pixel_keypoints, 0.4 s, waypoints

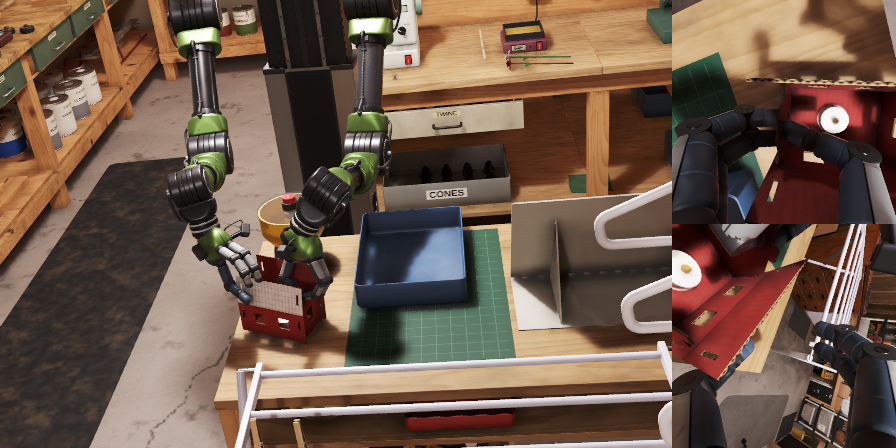R -174 127 1775, 61 73 -32, 25 -56 -79, 60, tips 0 -39 145, 12 38 147, -12 38 147. L -61 156 1821, 8 99 14, -85 -1 53, 0, tips 0 4 128, 12 -10 127, -12 -7 129. Base. Camera 1078, -13 -87 -48

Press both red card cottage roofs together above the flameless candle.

R377530498406616505415575491t500480500i500517500m500517500 L464529501465615501473616501t500495499i500506497m500514491 B500500500
